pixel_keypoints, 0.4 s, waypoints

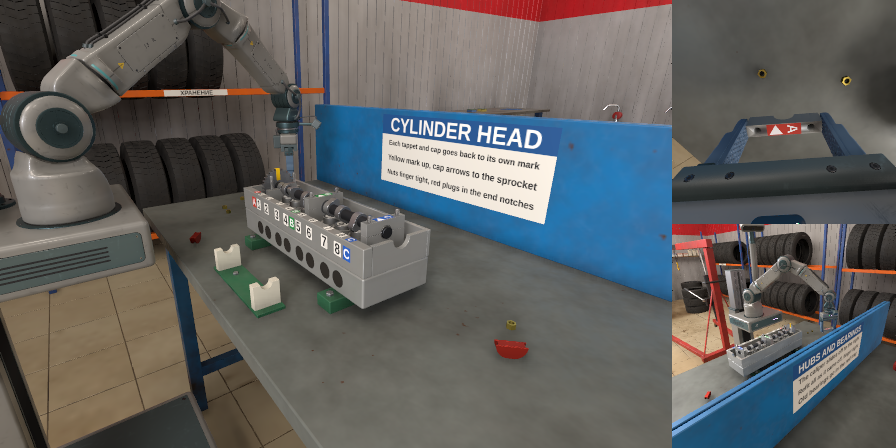R -141 -161 1181, 2 94 35, 12 35 -93, 83. Base. Camera 1156, -1 -94 -34

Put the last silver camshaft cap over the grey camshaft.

R449341408441403397463409425 B500500500
